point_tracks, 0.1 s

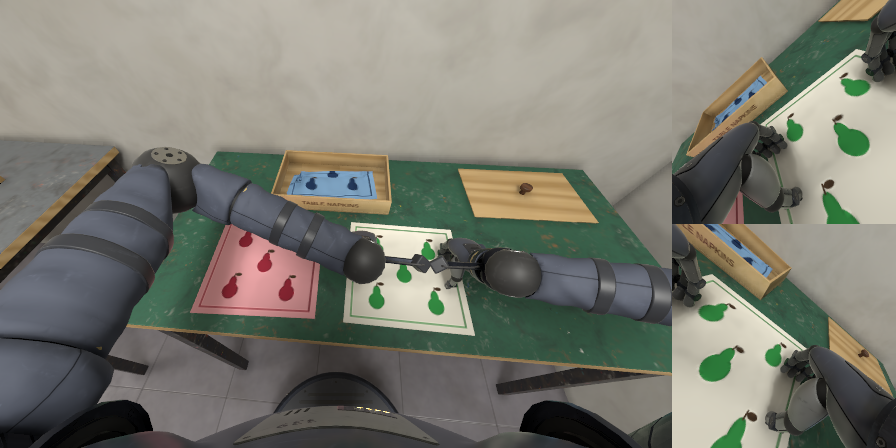R 267 111 600, 0 61 79, 10 -79 61, 60, tips 15 9 124, 21 84 125, 4 84 125, -13 85 122, -28 87 109. L 69 97 613, 1 61 79, -10 79 -61, 60, tips 15 -9 124, 21 -84 125, 4 -84 125, -12 -85 122, -28 -87 110. Base. Head 0 52. Camera 558, 0 -61 -79
0: (465.7, 241.4, 0.505)
1: (448.0, 284.1, 0.576)
2: (442.2, 254.4, 0.625)
3: (0.015, 0.009, 0.124)
4: (0.021, 0.084, 0.125)
5: (0.004, 0.084, 0.125)
6: (-0.013, 0.085, 0.122)
7: (-0.028, 0.087, 0.109)
10: (367.7, 234.1, 0.518)
11: (362.4, 276.8, 0.589)
12: (363.5, 248.5, 0.637)
13: (0.015, -0.009, 0.124)
14: (0.021, -0.084, 0.125)
15: (0.004, -0.084, 0.125)
16: (-0.012, -0.085, 0.122)
17: (-0.028, -0.087, 0.110)
base: (0.000, 0.000, 0.000)
head: (0.001, 0.908)

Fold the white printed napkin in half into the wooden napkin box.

0: (464.7, 242.8, 0.509)
1: (447.2, 285.0, 0.580)
2: (441.5, 255.4, 0.629)
10: (367.2, 235.5, 0.522)
11: (361.9, 277.7, 0.593)
12: (362.9, 249.5, 0.642)
13: (0.015, -0.010, 0.124)
14: (0.021, -0.085, 0.125)
